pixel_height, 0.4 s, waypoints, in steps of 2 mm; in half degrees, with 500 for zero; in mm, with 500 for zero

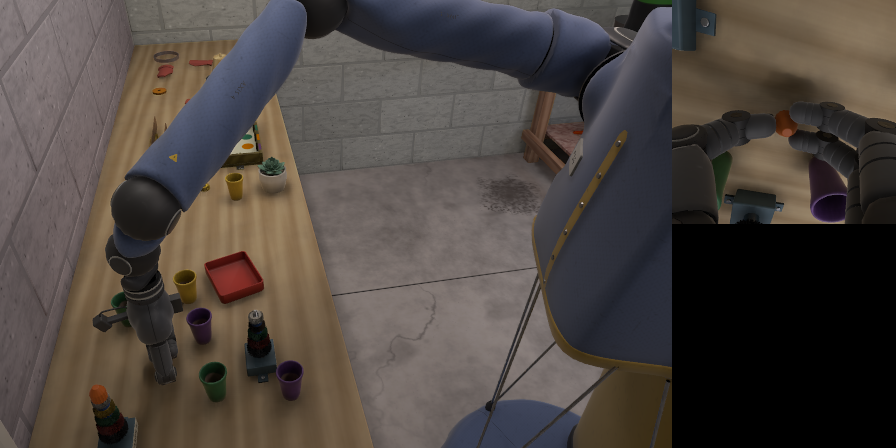R -296 785 622, 0 100 1, -37 -1 93, 11, tips 0 -19 159, 15 14 160, -15 16 160. Camera 1556, 0 60 80, 100 -1 0

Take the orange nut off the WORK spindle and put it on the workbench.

R165365383500500500489t500502499i500499499m500494496
